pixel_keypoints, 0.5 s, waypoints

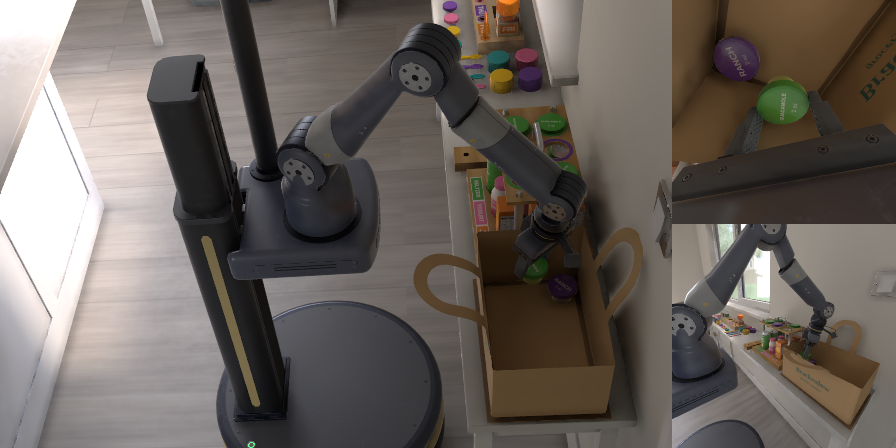R 378 74 1775, -5 55 83, -77 51 -38, 57. Base. Camera 1468, -11 -69 -72

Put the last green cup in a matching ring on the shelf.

R709408459709453461679478463 B500499500
